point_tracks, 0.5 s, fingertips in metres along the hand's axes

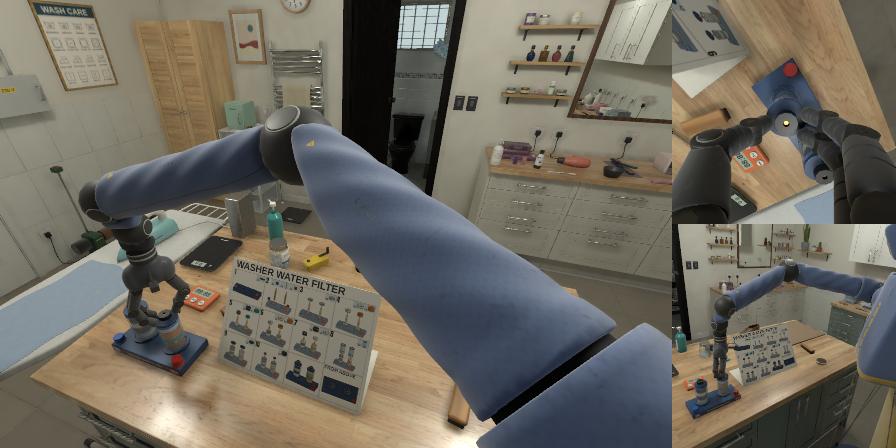R -459 233 819, -1 86 51, -84 28 -47, 34, tips 0 -26 177, 15 31 179, -15 29 178. Base. Camera 780, 0 -86 -51
0: (150.2, 275.6, 0.757)
1: (174.7, 306.0, 0.832)
2: (152.4, 314.3, 0.806)
3 thumb: (0.000, -0.026, 0.177)
4 index: (0.015, 0.031, 0.179)
5 middle: (-0.015, 0.029, 0.178)
base: (0.000, 0.000, 0.000)

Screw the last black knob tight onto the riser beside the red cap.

0: (150.7, 275.3, 0.759)
1: (170.9, 306.9, 0.829)
2: (157.2, 312.7, 0.811)
3 thumb: (0.000, -0.018, 0.175)
4 index: (0.015, 0.025, 0.177)
5 middle: (-0.015, 0.026, 0.177)
